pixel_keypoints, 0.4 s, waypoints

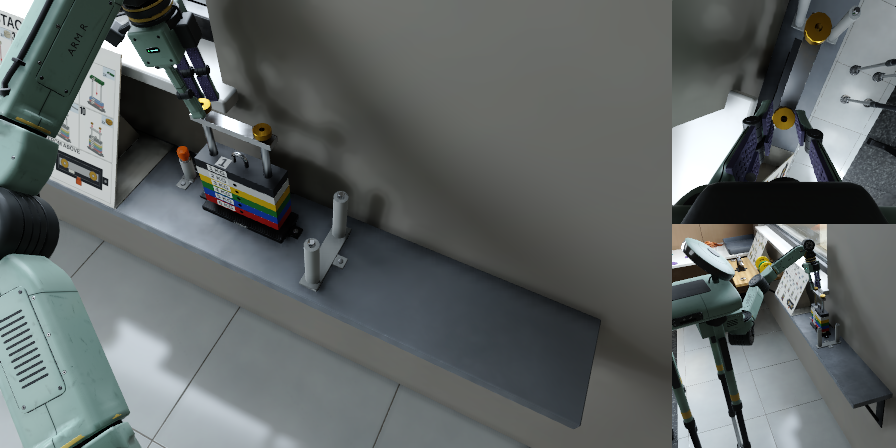R -214 -194 774, 19 58 80, -11 82 -57, 27. Base. Camera 806, 2 -56 -83

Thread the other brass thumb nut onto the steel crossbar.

R327212500368294504358333495 B500500500
